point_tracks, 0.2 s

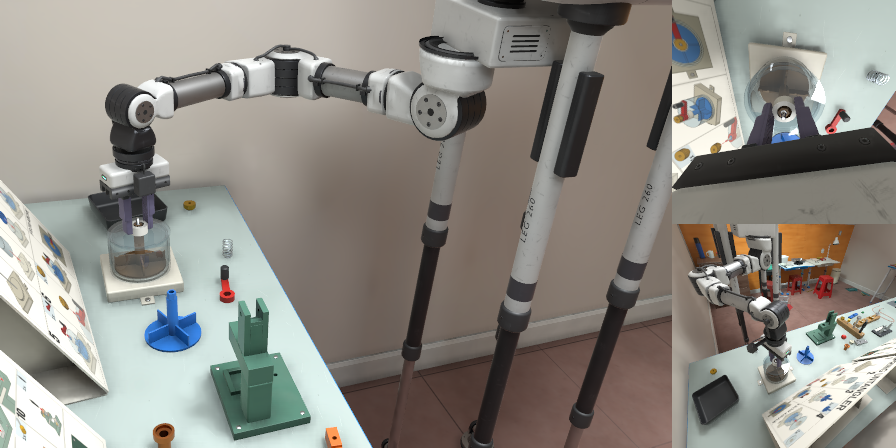R -361 0 1238, -9 88 48, 74 -26 62, 29. Base. Camera 743, 8 -87 -48
0: (133.5, 162.5, 1.181)
1: (124.3, 226.5, 1.223)
2: (149.2, 219.5, 1.253)
base: (0.000, 0.000, 0.000)

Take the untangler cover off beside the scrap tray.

0: (132.6, 142.5, 1.164)
1: (130.9, 206.1, 1.214)
2: (141.2, 203.4, 1.227)
